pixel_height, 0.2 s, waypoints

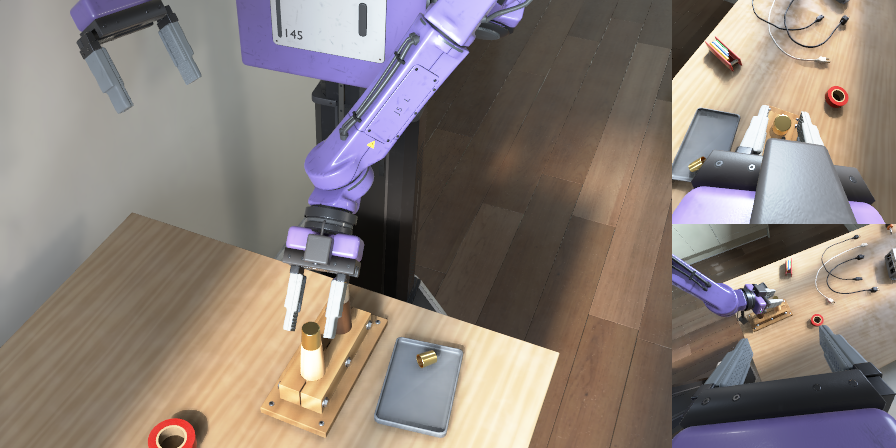R -224 544 848, 43 76 -49, -66 -10 -74, 94. L -42 813 696, -19 64 -74, -97 0 25, 43. Camera 952, -1 67 74, 100 1 0

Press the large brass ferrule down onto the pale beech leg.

R156086407 L309324139500500500510
